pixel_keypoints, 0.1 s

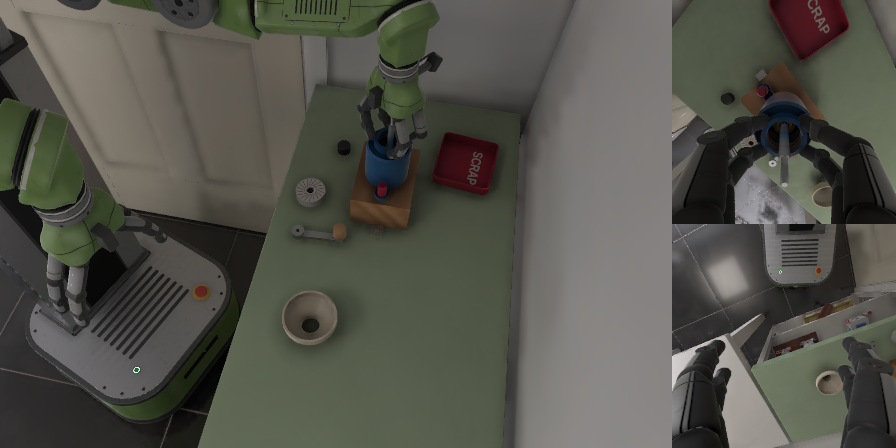R -299 61 772, 1 54 84, 53 -71 45, 126, tips 18 -74 147, 18 74 147, -18 74 147, -18 -74 147. L 93 -147 982, 1 54 84, 60 67 -43, 30, tips 19 23 146, 18 -24 146, -18 -25 146, -18 25 146. Base. Camera 918, 0 -54 -84

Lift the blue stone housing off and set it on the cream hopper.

R242493500237630500314508500 L560277480561368485548348479t499474489i500537482m500538482r500463483 B500500500
